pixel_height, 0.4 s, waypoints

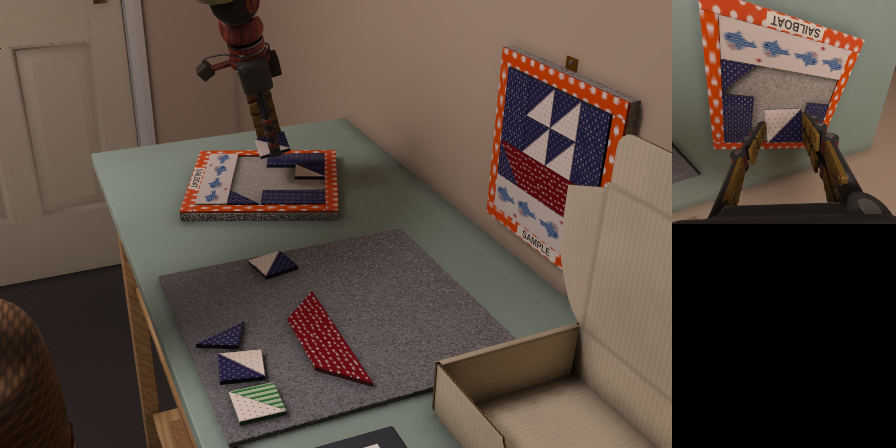R -120 543 1394, 16 96 25, -25 -20 95, 56. Base. Camera 653, 0 46 89, 100 0 0

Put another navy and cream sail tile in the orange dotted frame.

R276145079488519519497
